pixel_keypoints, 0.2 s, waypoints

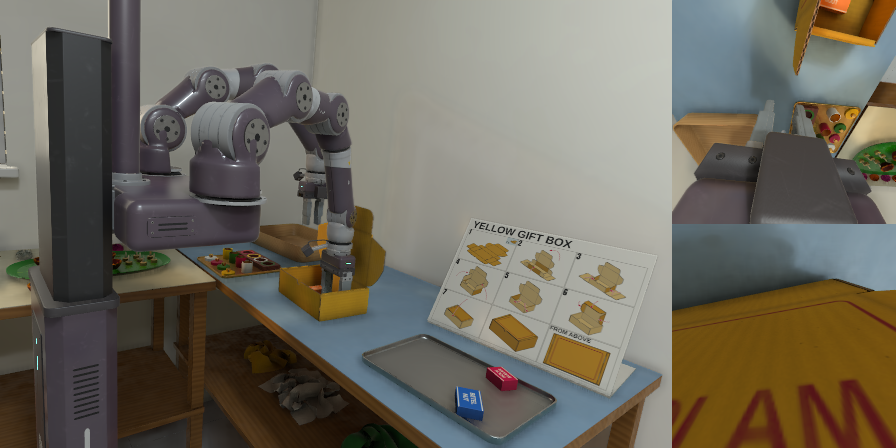R -4 196 1174, -9 98 18, 54 20 -82, 71. L -77 -11 1392, -10 98 17, -84 1 -55, 29. Base. Camera 435, 9 -98 -18

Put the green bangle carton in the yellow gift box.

R501543500488598504508618496 L479437500468494500482493500 B500500500
